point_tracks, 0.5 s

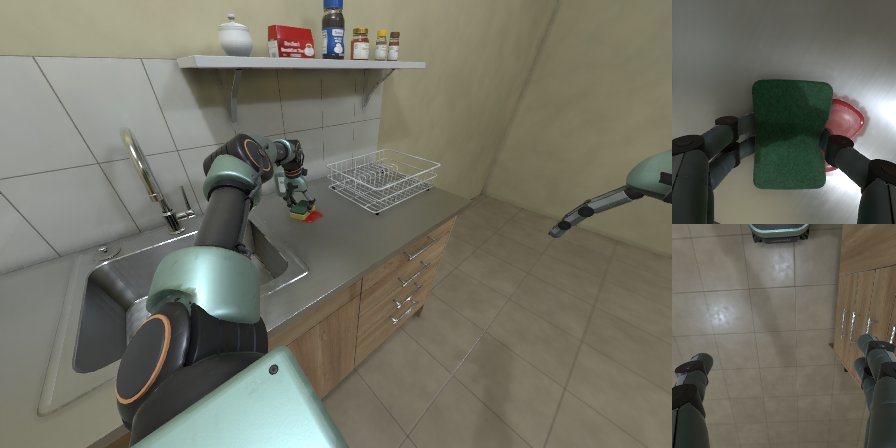R 436 38 342, 0 83 56, -62 -44 65, 126, tips 0 -75 146, 12 74 147, -12 74 147. L -137 -66 882, 7 72 69, 91 23 -34, 48, tips 0 36 145, 12 -29 146, -12 -29 146. Camera 472, 0 -82 -57
0: (690.2, 173.5, 0.275)
1: (700.5, 276.6, 0.295)
2: (559.5, 226.6, 0.390)
3: (0.000, -0.075, 0.146)
4: (0.012, 0.074, 0.147)
5: (-0.012, 0.074, 0.147)
10: (294.3, 180.2, 0.799)
11: (307.8, 208.0, 0.870)
12: (293.0, 204.4, 0.893)
13: (0.000, 0.036, 0.145)
14: (0.012, -0.029, 0.146)
15: (-0.012, -0.029, 0.146)

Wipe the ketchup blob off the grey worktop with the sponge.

0: (690.9, 173.5, 0.274)
1: (700.8, 276.7, 0.295)
2: (559.7, 226.6, 0.389)
10: (296.6, 182.2, 0.797)
11: (308.2, 209.5, 0.871)
12: (296.6, 206.7, 0.888)
13: (0.000, 0.031, 0.144)
14: (0.012, -0.025, 0.145)
15: (-0.012, -0.025, 0.145)
